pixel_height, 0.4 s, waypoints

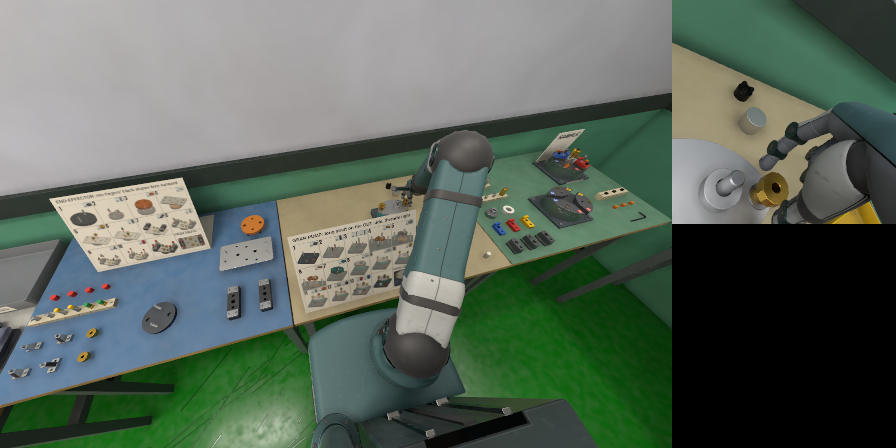R 310 721 679, -1 100 0, 30 0 95, 9, tips -2 29 125, 32 62 125, 7 45 69. Base. Camera 818, 0 80 60, 100 0 0

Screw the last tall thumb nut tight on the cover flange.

R406199097500499500491t512511500i493487497m500500500 B500500500
